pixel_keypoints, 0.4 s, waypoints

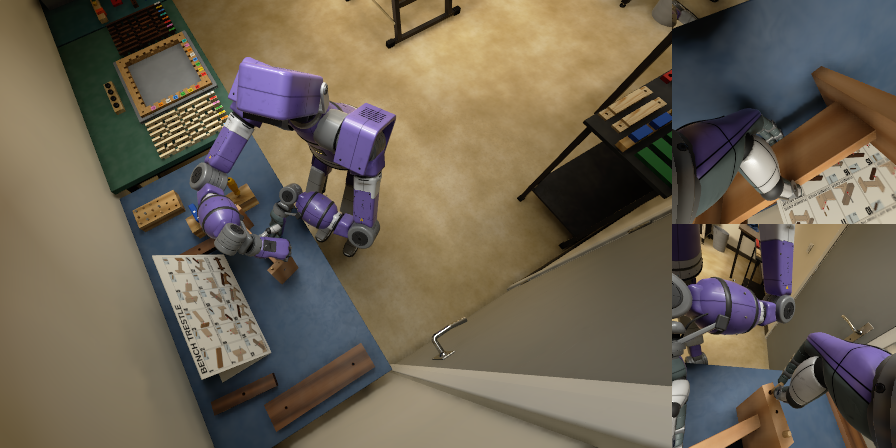R -175 96 1157, 7 36 93, 100 -3 -6, 0, tips 15 38 124, 16 56 125, 7 45 65, -10 42 58. L -276 75 1300, -70 68 -21, -7 -37 -93, 63, tips 15 -9 124, 21 -87 125, 4 -88 126, -13 -88 122. Base. Camera 2111, -6 -36 -93

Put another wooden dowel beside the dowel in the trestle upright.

R440528514443544513452544512t500505498i501495498r500500500 L448496500423524505427533494t502452485i500530496m500518498r501509500 B500500500
